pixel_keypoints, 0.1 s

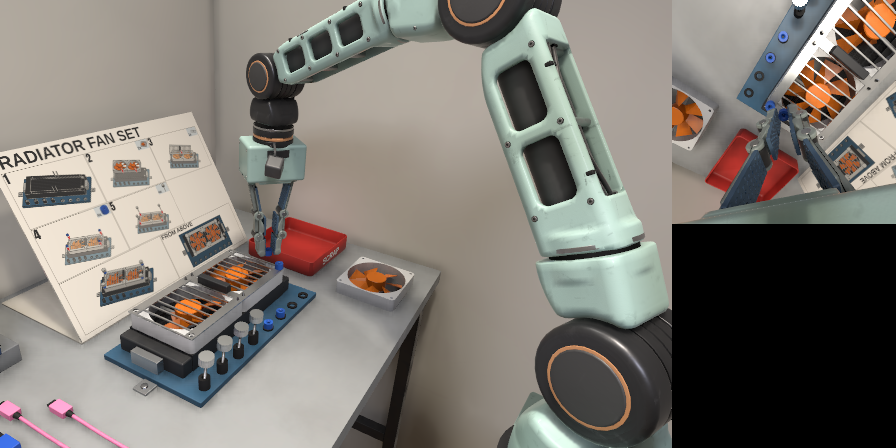R -117 32 837, -10 90 43, -91 9 -40, 14. Base. Camera 505, 9 -90 -42

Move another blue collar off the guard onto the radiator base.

R454438479458535478443538480
